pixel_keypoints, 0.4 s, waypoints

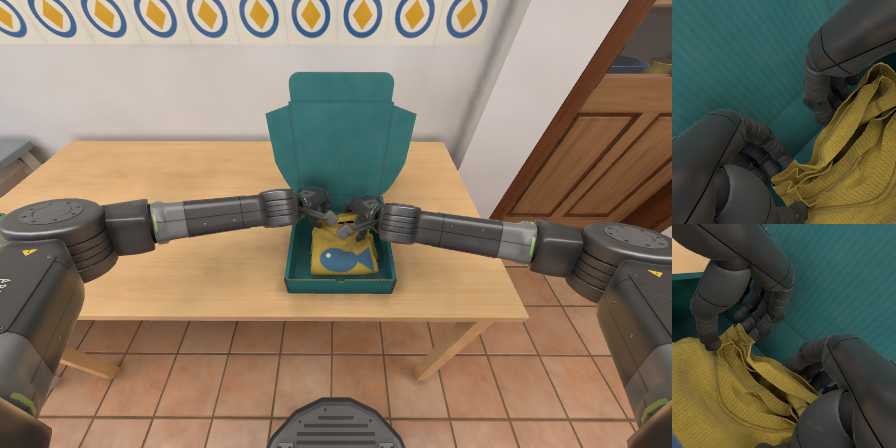R 48 4 702, -14 47 87, -29 -86 42, 59, tips 15 10 125, 21 83 125, 4 84 125, -12 84 121, -27 86 109. L -38 -19 724, 14 50 86, -33 84 -43, 30, tips 15 -24 124, 21 -69 125, 4 -69 125, -13 -70 122, -28 -72 109. Base. Head 0 46. Camera 572, 0 -66 -75

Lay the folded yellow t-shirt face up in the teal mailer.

R527464501522520503512478505t500500500i500501500m500500500r500499500l499499500 L476451502482502503489475506i500500500m500500500r500501500l500500500 B500500500 E501500
